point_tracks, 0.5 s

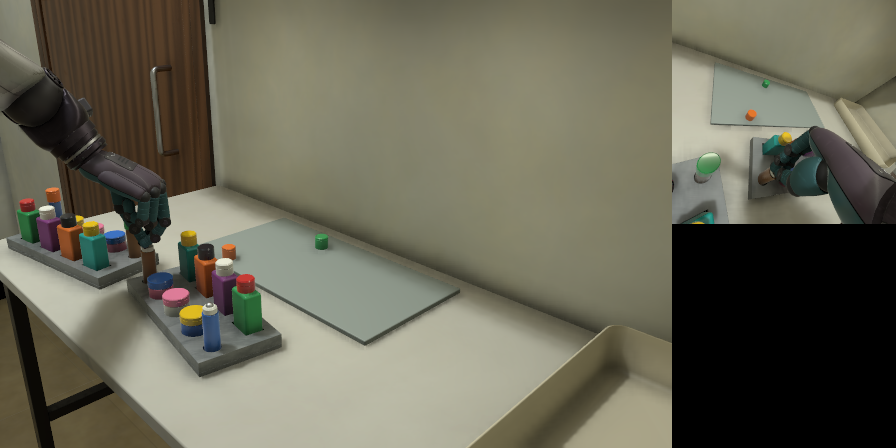R -276 20 874, -1 93 38, 100 -3 9, 0, tips 17 46 123, 27 49 125, 8 50 124, -10 40 59, -21 40 53. Base. Camera 430, 1 -93 -37
0: (132.8, 156.0, 0.829)
1: (135.6, 237.0, 0.873)
2: (149.9, 236.6, 0.875)
3: (0.017, 0.046, 0.123)
4: (0.027, 0.049, 0.125)
5: (0.008, 0.050, 0.124)
6: (-0.010, 0.040, 0.059)
7: (-0.021, 0.040, 0.053)
base: (0.000, 0.000, 0.000)

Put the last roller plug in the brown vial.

0: (134.0, 148.3, 0.827)
1: (136.4, 230.2, 0.870)
2: (150.9, 229.8, 0.872)
3: (0.016, 0.051, 0.121)
4: (0.023, 0.046, 0.124)
5: (0.005, 0.048, 0.124)
6: (-0.010, 0.041, 0.060)
7: (-0.021, 0.041, 0.055)
